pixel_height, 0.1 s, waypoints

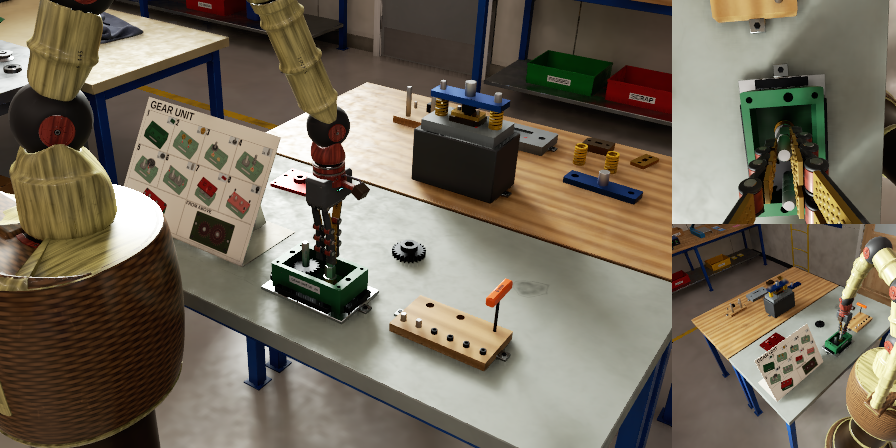R -11 869 1402, 1 100 0, -61 1 -79, 14. Base. Camera 981, 0 50 87, 100 0 0

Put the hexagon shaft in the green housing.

R329253104500500500486 B500499500
